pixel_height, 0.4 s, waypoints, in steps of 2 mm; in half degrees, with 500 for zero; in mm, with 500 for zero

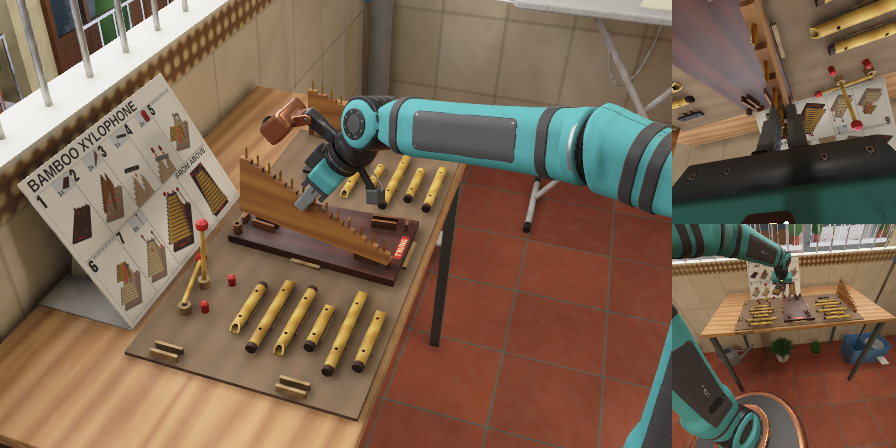R -52 716 1017, -51 83 24, -44 -1 -90, 10. Camera 1646, 0 60 80, 100 0 0

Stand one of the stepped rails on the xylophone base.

R306191459501500500490
